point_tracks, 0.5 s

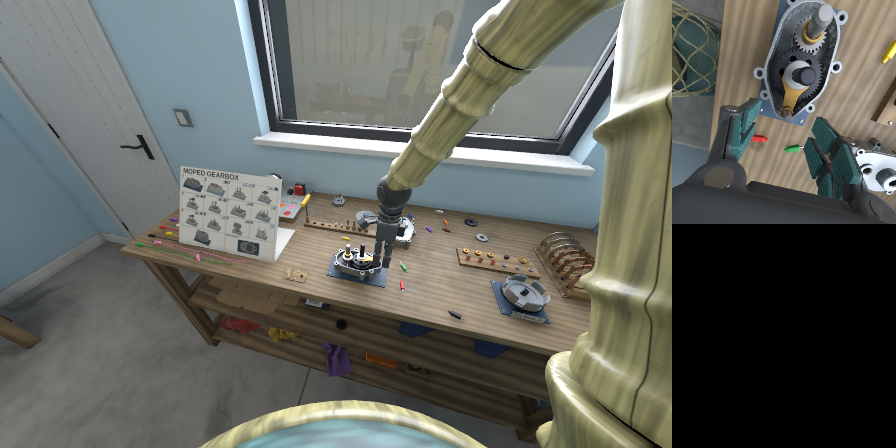R 147 94 714, 0 78 63, 25 -61 75, 68. Base. Camera 619, 0 -79 -62
0: (386.6, 223.3, 0.639)
1: (379.6, 262.8, 0.681)
2: (382.3, 243.3, 0.747)
base: (0.000, 0.000, 0.000)

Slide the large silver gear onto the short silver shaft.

0: (390.4, 212.5, 0.617)
1: (382.9, 254.0, 0.659)
2: (385.4, 234.6, 0.726)
